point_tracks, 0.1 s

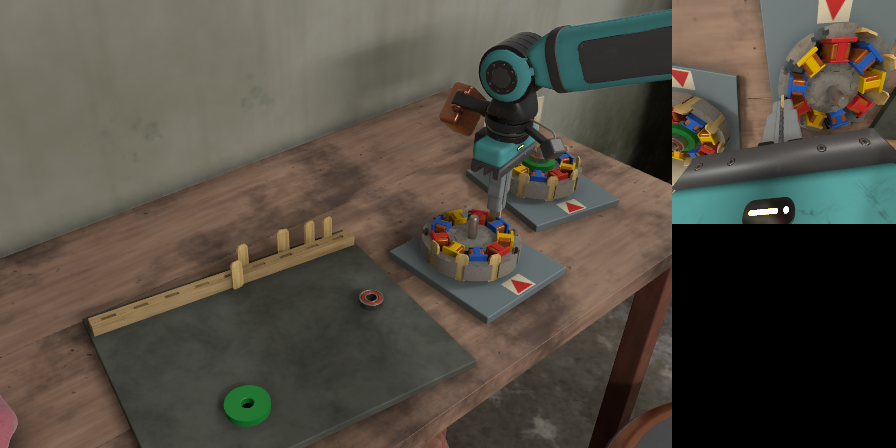R 252 -35 1158, 0 82 57, -65 44 -63, 3. Camera 710, 0 -82 -57
0: (506.1, 132.7, 1.089)
1: (499.5, 197.9, 1.165)
2: (492.1, 203.9, 1.151)

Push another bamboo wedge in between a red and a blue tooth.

0: (506.0, 133.1, 1.089)
1: (501.3, 196.6, 1.169)
2: (490.0, 205.8, 1.147)
